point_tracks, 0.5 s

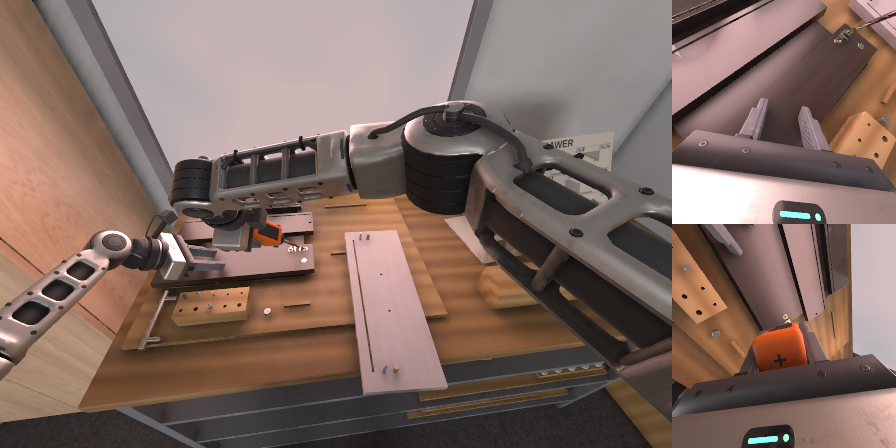R -162 16 523, 4 29 96, 3 -96 28, 42. L -301 88 639, 57 19 80, 64 51 -57, 44. Base. Camera 541, 0 -75 -66
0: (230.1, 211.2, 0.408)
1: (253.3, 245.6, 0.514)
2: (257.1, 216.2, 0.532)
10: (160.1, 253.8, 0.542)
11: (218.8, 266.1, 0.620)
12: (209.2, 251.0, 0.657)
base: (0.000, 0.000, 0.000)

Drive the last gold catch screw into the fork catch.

0: (219.4, 226.8, 0.407)
1: (250.1, 252.2, 0.517)
2: (250.4, 227.1, 0.530)
10: (163.1, 258.7, 0.550)
11: (220.0, 271.8, 0.628)
12: (210.6, 256.6, 0.665)
